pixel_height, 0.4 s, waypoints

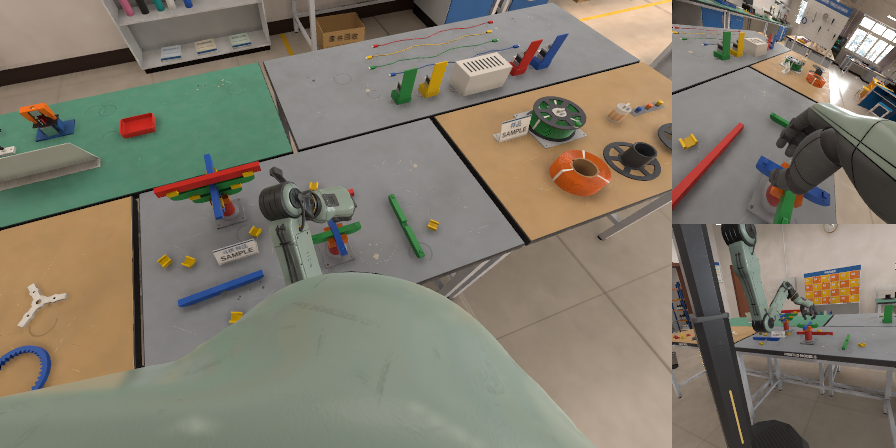R -13 696 442, -5 97 22, 93 -3 37, 34, tips 19 29 149, 31 85 151, 8 78 148, -14 48 80. Base. Head 10 60. Camera 870, 0 87 50, 100 0 0

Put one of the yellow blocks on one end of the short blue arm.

R330211173500500500547t501458498i489540498m499474443r500500499 B500500500
